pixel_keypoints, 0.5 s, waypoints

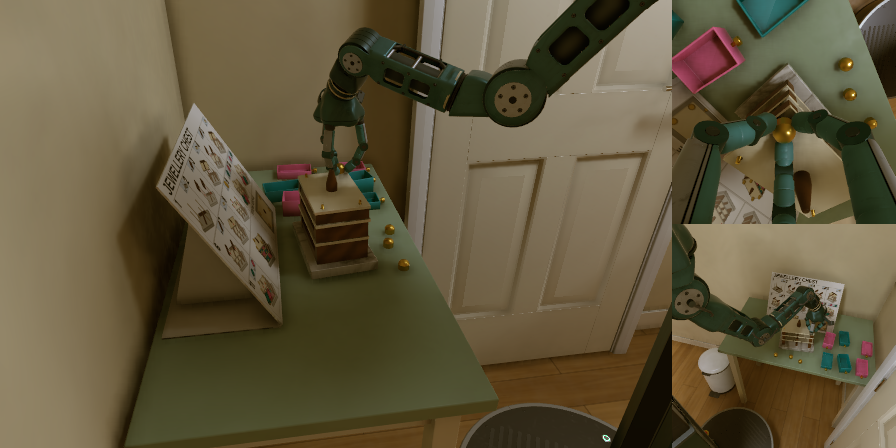R 7 -121 984, 1 87 49, 55 40 -73, 18, tips 0 -17 152, 15 9 153, -16 9 152. Base. Camera 1331, -1 -87 -49

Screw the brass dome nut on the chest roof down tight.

R503324499505408494501412506t500514494i484490491m516490491 B500500500
